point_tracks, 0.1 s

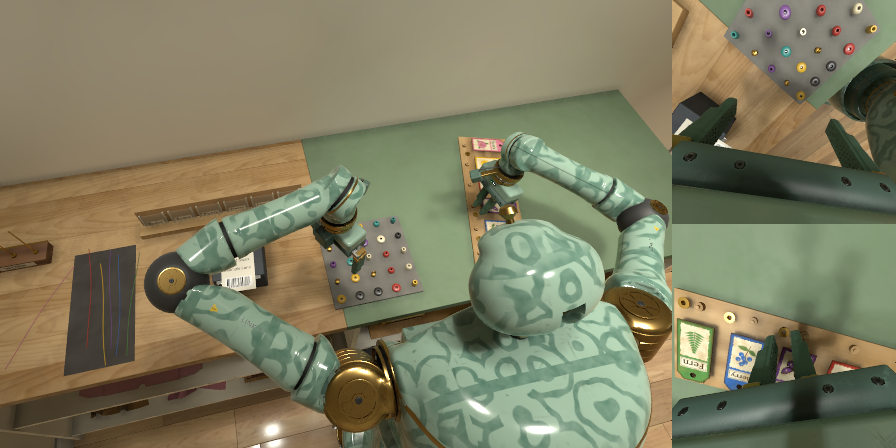R 386 -46 1101, -17 56 81, -43 -78 45, 18. L 1 52 874, -2 50 86, 68 64 -36, 110. Base. Camera 964, 2 -51 -86
0: (502.6, 176.1, 1.004)
1: (484.5, 211.0, 1.093)
2: (476.0, 200.1, 1.110)
10: (336.8, 218.7, 0.770)
11: (357.0, 268.8, 0.850)
12: (315.2, 228.0, 0.897)
base: (0.000, 0.000, 0.000)

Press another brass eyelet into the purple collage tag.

0: (501.2, 177.3, 1.003)
1: (483.1, 212.3, 1.092)
2: (474.6, 201.4, 1.109)
10: (336.9, 218.6, 0.770)
11: (357.1, 268.8, 0.850)
12: (315.3, 227.9, 0.897)
